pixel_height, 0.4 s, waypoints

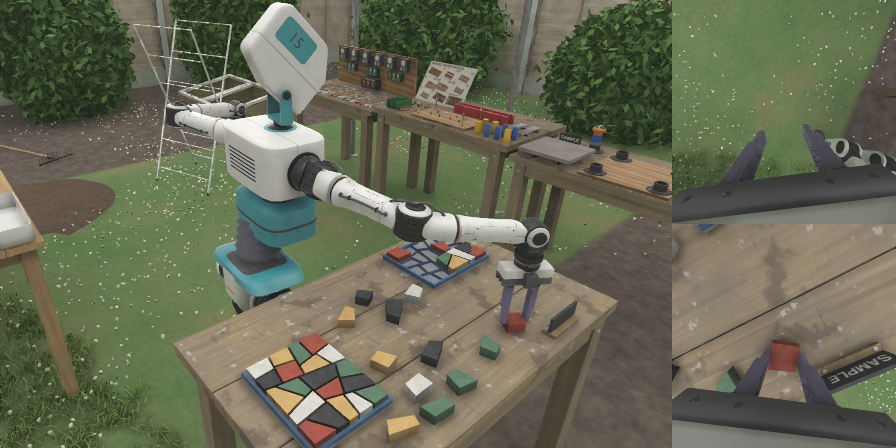R 491 833 1056, 0 100 0, 100 0 9, 50. L -410 803 2064, 0 100 1, 91 0 -42, 68. Base. Camera 873, 1 47 88, 100 -1 0

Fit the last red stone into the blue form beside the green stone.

R512296094500488500490 L241165070500500500500
